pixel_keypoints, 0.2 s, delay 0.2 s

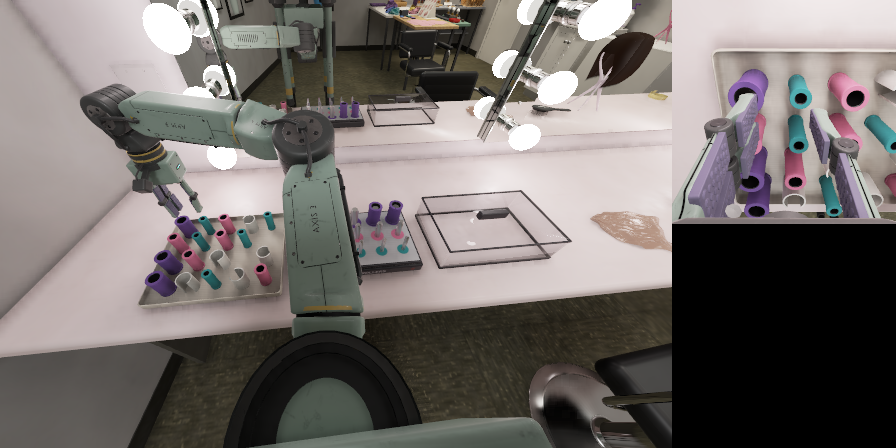R -396 -46 592, 1 66 75, 99 -8 6, 44. Base. Head -6 49. Camera 535, 0 -66 -75

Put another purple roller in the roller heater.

R311426526327482522352479522 B500500500
